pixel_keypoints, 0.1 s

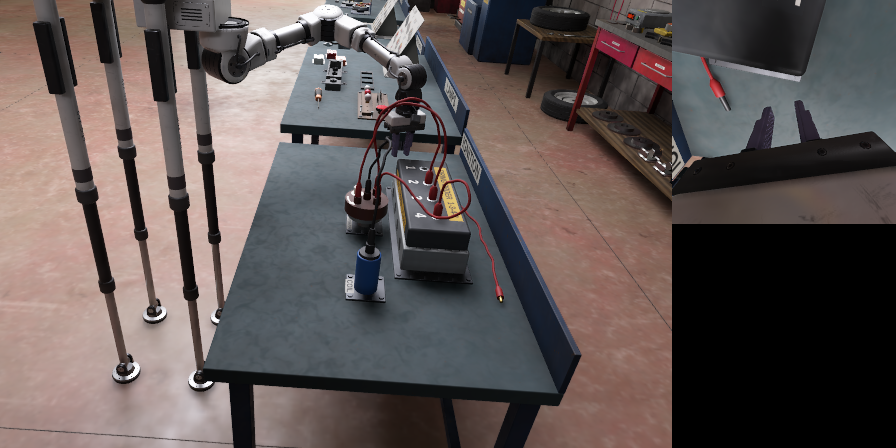R 193 -216 1508, -7 84 54, -92 15 -35, 30. Base. Camera 1502, 6 -85 -53

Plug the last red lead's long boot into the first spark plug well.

R589344505588397509574399510 B500500500
